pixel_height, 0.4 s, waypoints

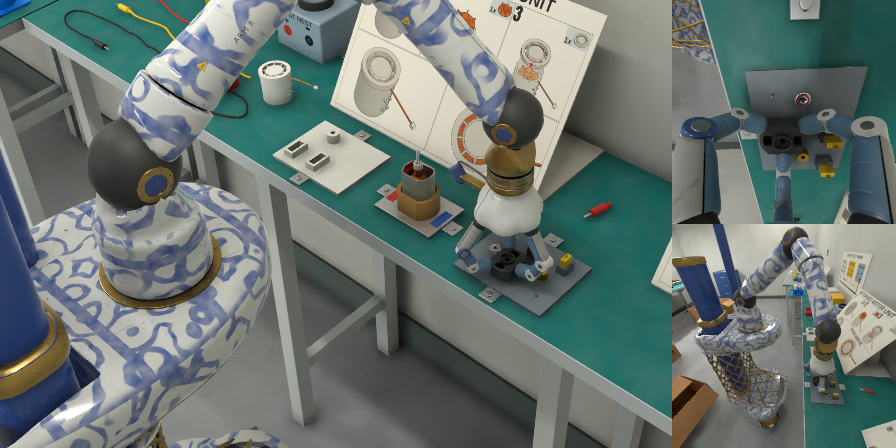R 167 1012 1009, 1 100 0, 97 -1 22, 38, tips 0 -29 133, 23 12 131, -23 12 132. Base. Camera 1031, -5 67 74, 100 7 0

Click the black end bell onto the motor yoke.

R498233067501534500485t500510495i484492492m516492490 B500500500
